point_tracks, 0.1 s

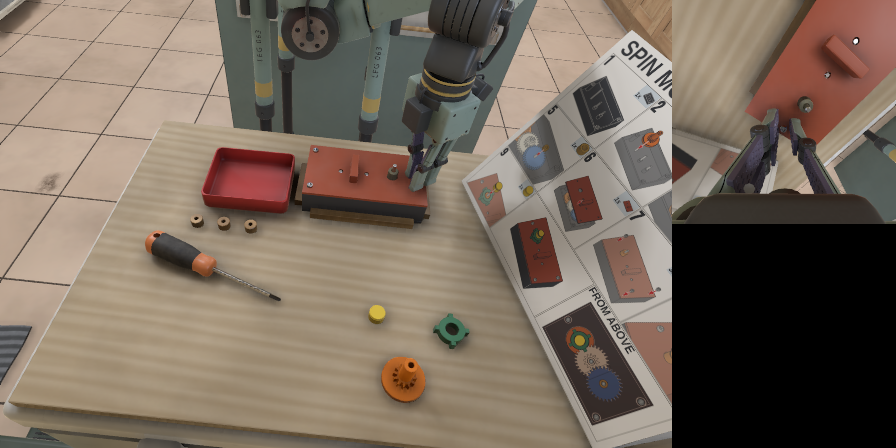R 127 -79 639, -7 63 77, -52 -69 51, 14. Base. Camera 516, 7 -63 -78
0: (438.1, 104.9, 0.546)
1: (424.9, 178.4, 0.630)
2: (411.1, 164.5, 0.648)
base: (0.000, 0.000, 0.000)

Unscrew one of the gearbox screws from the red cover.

0: (438.9, 105.0, 0.546)
1: (426.3, 180.4, 0.628)
2: (409.8, 162.6, 0.650)
